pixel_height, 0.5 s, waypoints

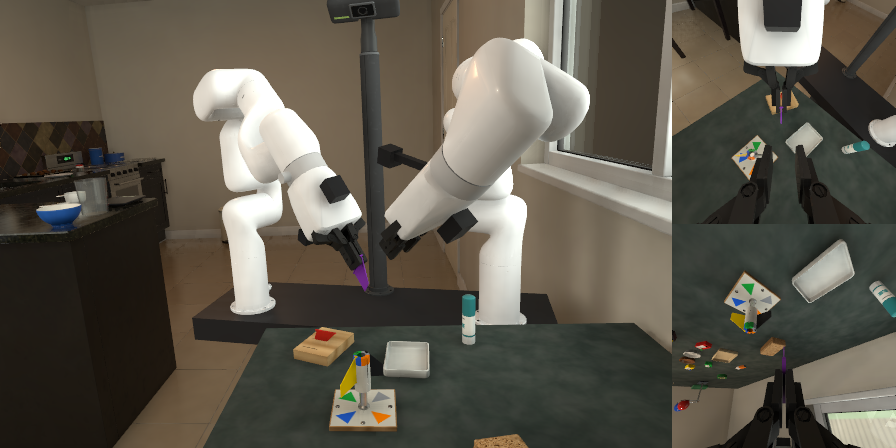R 14 223 769, 44 80 -41, 76 -9 64, 3. L 84 181 680, -39 68 62, 77 -12 62, 24. Camera 454, -1 22 98, 100 6 0

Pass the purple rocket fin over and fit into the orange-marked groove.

R356248240495503489497 L395244262501500500500
